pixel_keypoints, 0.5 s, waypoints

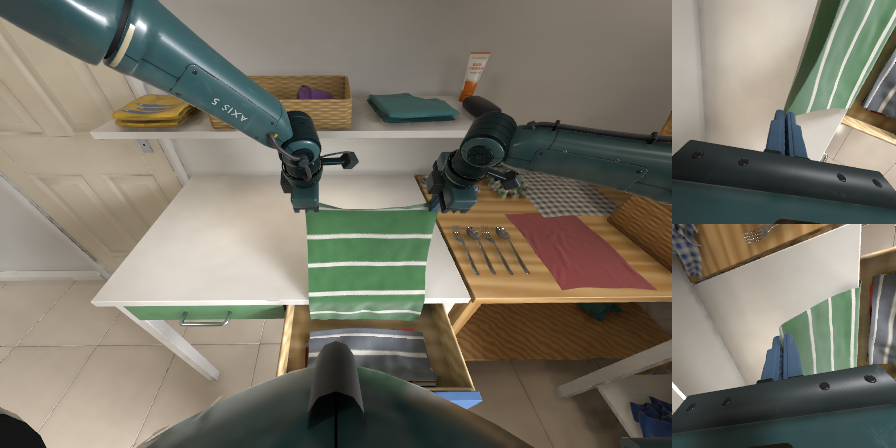R 225 -42 545, 0 39 92, 0 92 -39, 2. L -57 -46 542, 0 37 93, 3 93 -37, 2. Base. Head 0 43. Camera 1404, 0 -73 -68

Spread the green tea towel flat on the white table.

R606434626586464604586472611 L471433629476470613476462605 B500500500 E501499
